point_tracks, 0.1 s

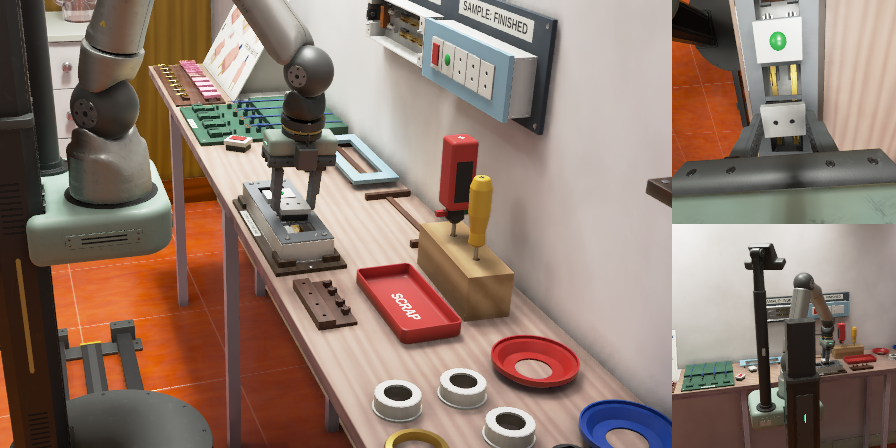R -70 -36 1428, -13 88 46, 94 -4 34, 49. Base. Camera 619, 3 -92 -40
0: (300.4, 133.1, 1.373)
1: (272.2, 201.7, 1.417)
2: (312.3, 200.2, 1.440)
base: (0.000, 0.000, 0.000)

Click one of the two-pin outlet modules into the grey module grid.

0: (298.3, 133.3, 1.376)
1: (276.3, 203.1, 1.420)
2: (309.5, 201.1, 1.438)
